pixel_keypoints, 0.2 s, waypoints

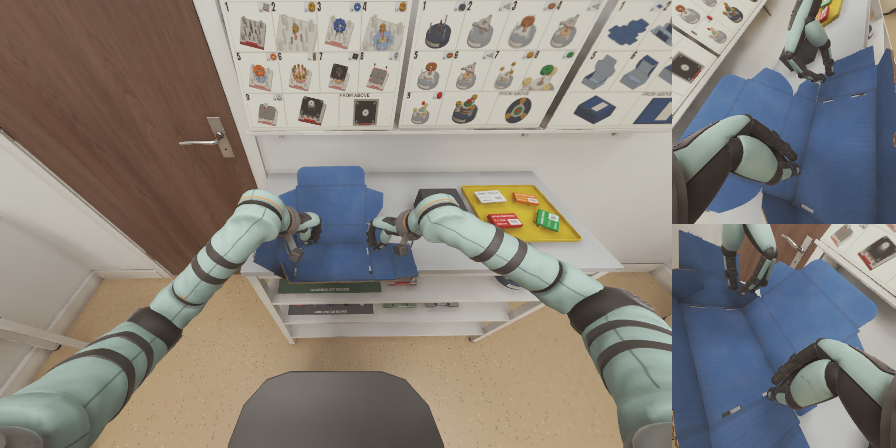R 100 54 579, -16 70 69, -53 -65 54, 3, tips 13 31 105, 18 47 105, 3 47 105. L -60 41 561, 0 62 79, -61 63 -49, 2, tips 13 -32 105, 18 -46 106, 3 -46 106. Base. Head 0 45. Camera 549, 0 -65 -76

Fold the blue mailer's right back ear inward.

R572477512552533508548525501t500501500i501501501m500500501 L473479523475528521479524513t500500500i500500500m500500500 B500500500
